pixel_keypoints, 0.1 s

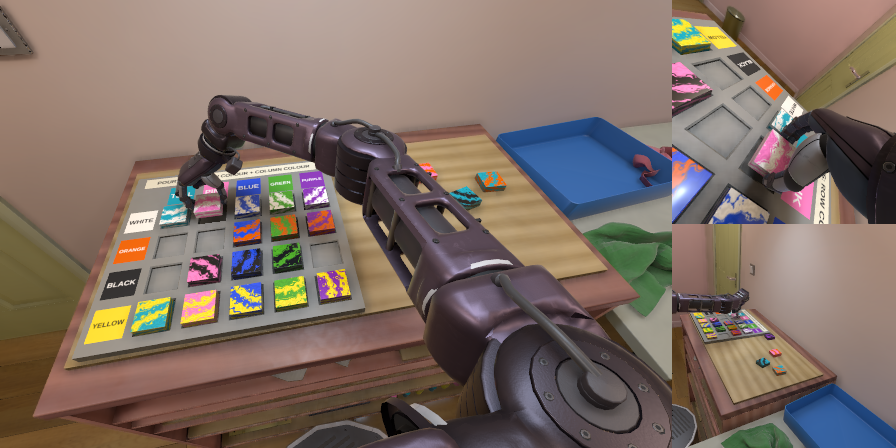R -267 -46 614, 0 65 76, -98 14 -12, 46, tips 12 9 105, 20 68 105, 5 68 105, -8 36 47, -18 35 43. Base. Head -31 50. Camera 1378, 0 -65 -76

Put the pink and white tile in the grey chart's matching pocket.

R349396503385465501359469504t501520497i499490499m501491498r500499501l500500500 B500500500 E500500
